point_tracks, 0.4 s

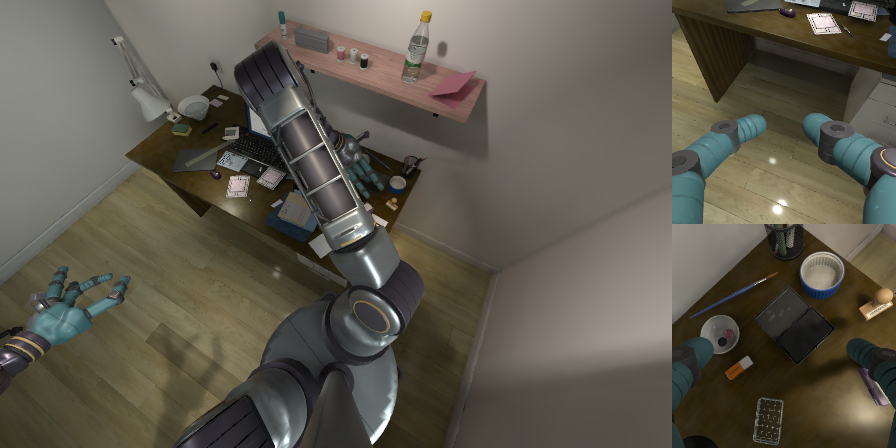R 135 -292 1194, 56 13 82, 28 90 -33, 150, tips 0 -95 232, 37 161 210, 0 83 235, -37 164 207. L -798 203 890, 16 -51 84, 99 12 -11, 40, tips 0 35 232, 37 -164 207, 0 -32 234, -37 -164 207. Camera 1116, 0 -46 -89
0: (350.3, 153.3, 1.096)
1: (357.6, 148.1, 1.223)
2: (368.8, 177.1, 1.166)
3: (0.000, -0.095, 0.232)
4: (0.037, 0.161, 0.210)
5: (0.000, 0.083, 0.235)
6: (-0.037, 0.164, 0.207)
10: (77.3, 306.6, 0.789)
11: (119.3, 281.0, 0.886)
12: (104.5, 278.7, 0.893)
13: (0.000, 0.035, 0.232)
14: (0.037, -0.164, 0.207)
15: (0.000, -0.032, 0.234)
16: (-0.037, -0.164, 0.207)

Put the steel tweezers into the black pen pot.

0: (333.9, 154.1, 1.097)
1: (345.1, 153.0, 1.218)
2: (346.7, 178.6, 1.179)
3: (0.000, -0.081, 0.232)
4: (0.037, 0.164, 0.207)
5: (0.000, 0.063, 0.235)
10: (77.4, 306.6, 0.789)
11: (119.4, 281.0, 0.887)
12: (104.5, 278.6, 0.893)
13: (0.000, 0.036, 0.231)
14: (0.037, -0.163, 0.207)
16: (-0.037, -0.163, 0.207)
